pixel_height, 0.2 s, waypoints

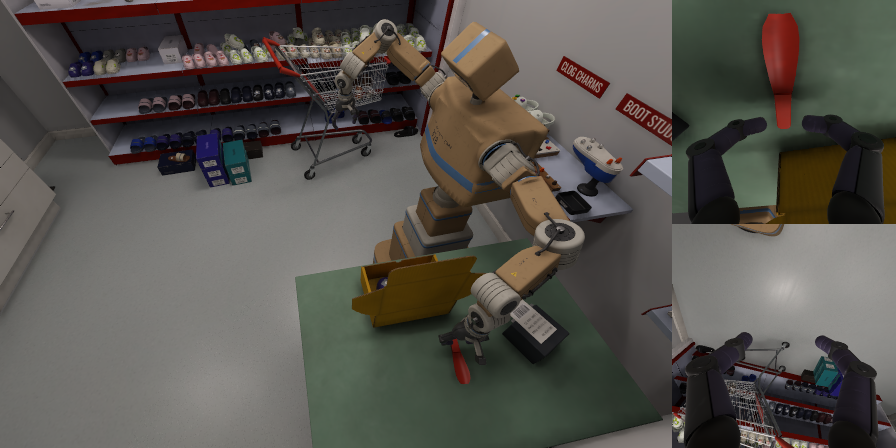R 26 786 1292, 1 98 18, -91 8 -40, 75, tips 0 -46 146, 0 45 146. L 340 915 313, 0 100 7, -100 0 -3, 37, tips 0 27 130, 0 -26 131. Base. Camera 961, -2 76 65, 100 2 0

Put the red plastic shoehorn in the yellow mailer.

R344123176500500500499t500500500i500501501 L457342041501501500501t500500500i500500501 B500500500
